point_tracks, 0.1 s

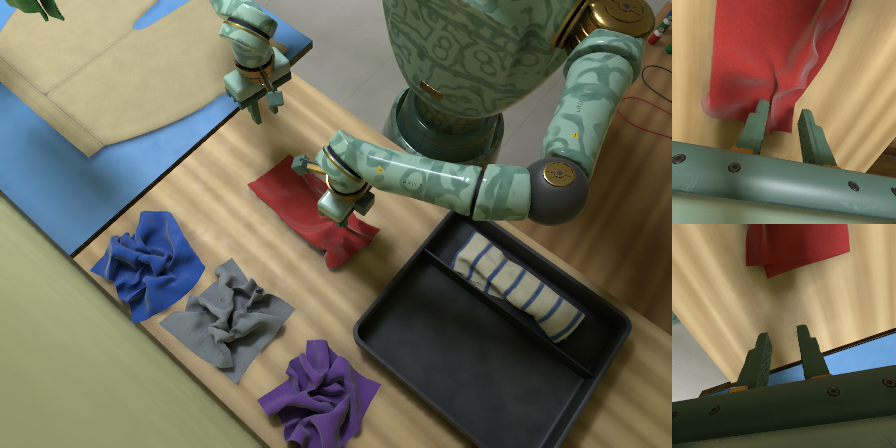R -137 -216 1006, 0 42 91, -77 58 -27, 29. L 25 -21 972, 4 35 93, 60 -76 26, 33. Base. Camera 933, 1 -41 -91
0: (255.2, 67.7, 0.897)
1: (273.7, 104.3, 1.013)
2: (253.3, 117.4, 0.999)
10: (346.9, 184.5, 0.860)
11: (356.7, 201.2, 0.979)
12: (339.7, 222.6, 0.965)
base: (0.000, 0.000, 0.000)

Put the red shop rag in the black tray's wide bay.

0: (255.2, 67.6, 0.897)
1: (273.7, 104.2, 1.013)
2: (253.3, 117.4, 0.999)
10: (342.2, 182.2, 0.862)
11: (350.4, 198.5, 0.982)
12: (336.8, 221.7, 0.966)
